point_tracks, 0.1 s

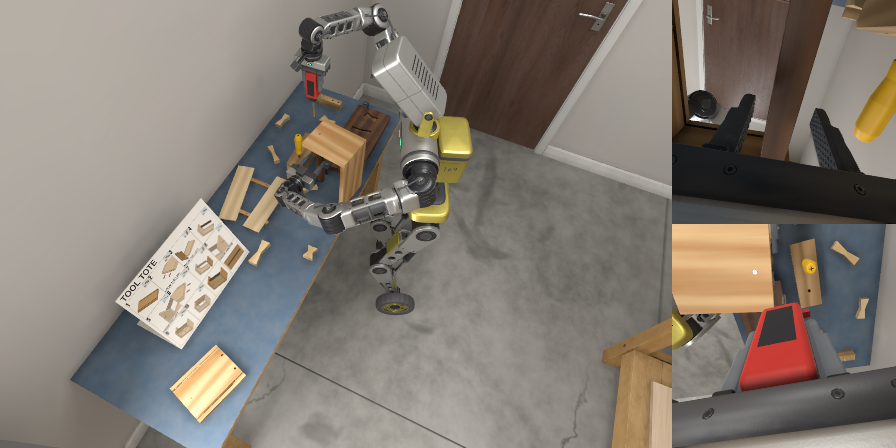R -80 -481 1485, -2 53 85, -92 -33 19, 42. L -80 -250 1693, 54 -71 45, -84 -48 25, 56. Base. Camera 1473, 3 -52 -85
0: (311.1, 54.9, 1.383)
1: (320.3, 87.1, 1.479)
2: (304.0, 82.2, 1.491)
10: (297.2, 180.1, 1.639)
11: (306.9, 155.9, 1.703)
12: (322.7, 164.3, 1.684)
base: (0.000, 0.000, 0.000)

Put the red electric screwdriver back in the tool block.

0: (307.5, 49.5, 1.412)
1: (315.3, 80.9, 1.510)
2: (302.0, 76.9, 1.519)
10: (295.7, 187.5, 1.626)
11: (305.8, 162.3, 1.686)
12: (321.0, 171.9, 1.676)
